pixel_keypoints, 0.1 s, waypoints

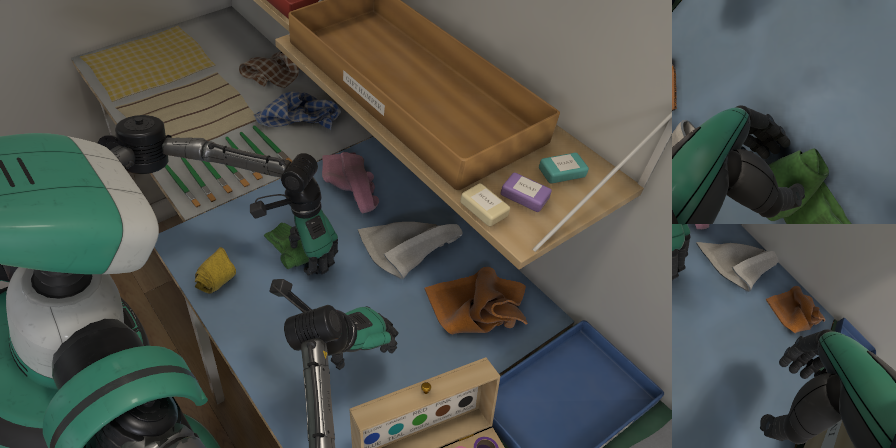R 36 215 1100, 0 66 75, 75 -49 44, 60, tips 15 9 124, 21 84 125, 4 84 125, -13 85 121, -27 87 109. L -72 68 1365, -25 37 90, -55 -82 18, 46, tips 15 -17 124, 21 -77 125, 4 -77 125, -12 -78 122, -28 -80 110. Base. Camera 1092, 1 -67 -75

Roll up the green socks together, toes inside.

R522626500503704501536666499i500500500m500500500 L478515500456525501475567499t500500500i500500500m500500500r500500500l500501500 B500500500
